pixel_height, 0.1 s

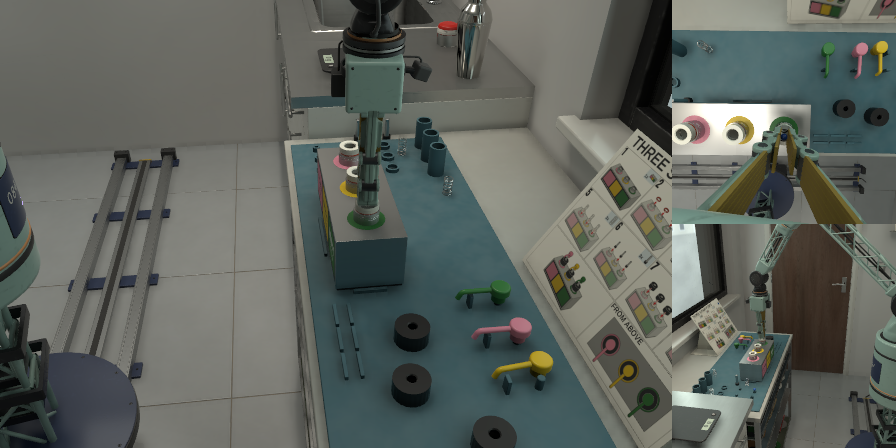R 54 538 852, 0 100 0, -1 0 -100, 12. Base. Camera 716, 0 58 81, 100 0 0

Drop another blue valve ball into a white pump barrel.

R367190175500500499488 B500500500
